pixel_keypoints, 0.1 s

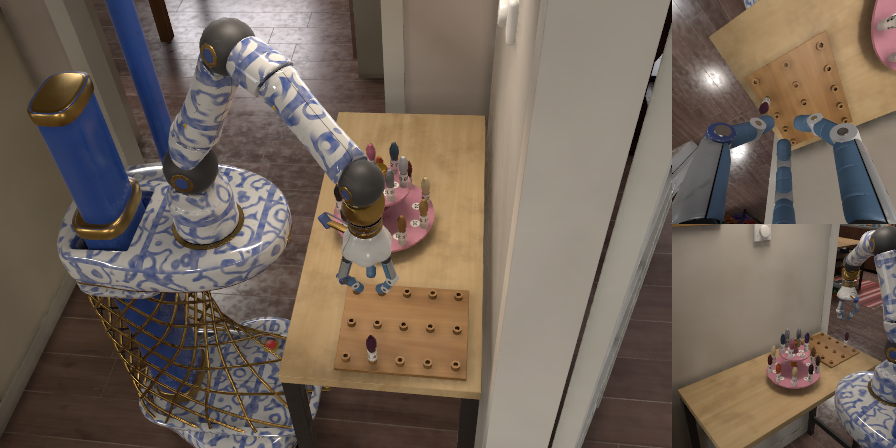R 63 106 1338, 9 68 73, 91 -35 22, 27, tips 0 -21 146, 18 11 146, -18 11 147. Base. Camera 2070, -9 -68 -73

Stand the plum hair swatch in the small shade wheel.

R528559495519631494545615495t500500500i500500500m500500500 B500500500
